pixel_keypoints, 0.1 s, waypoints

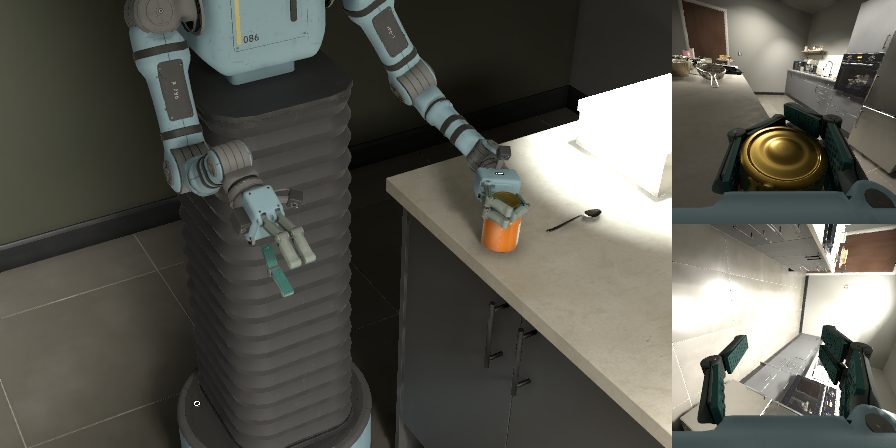R -69 79 1605, 47 80 -37, 26 -52 -81, 90. L 335 -12 1933, 9 55 -83, -99 -5 -14, 36. Camera 1186, -1 -82 -57

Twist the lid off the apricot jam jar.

R423483500449597500464547500 L659439500649487499695490501
